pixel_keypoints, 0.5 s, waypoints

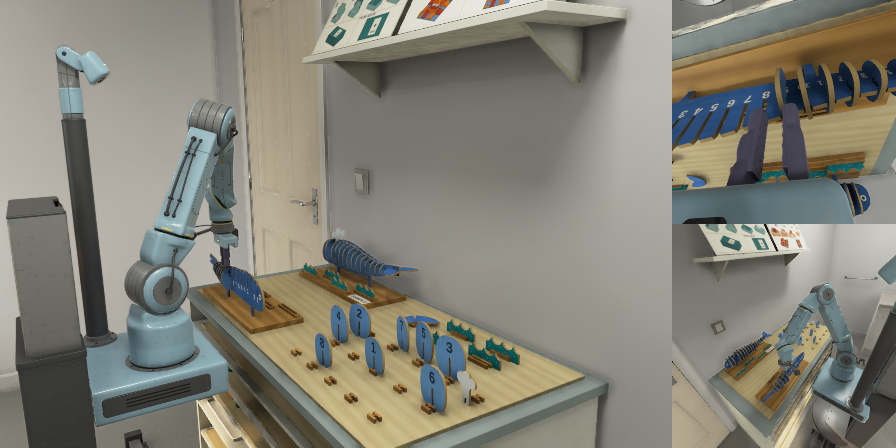R -334 110 1643, 2 98 19, -48 -16 86, 16. Base. Camera 1362, -2 -98 -19

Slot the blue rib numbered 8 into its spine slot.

R398485455401548452401542460
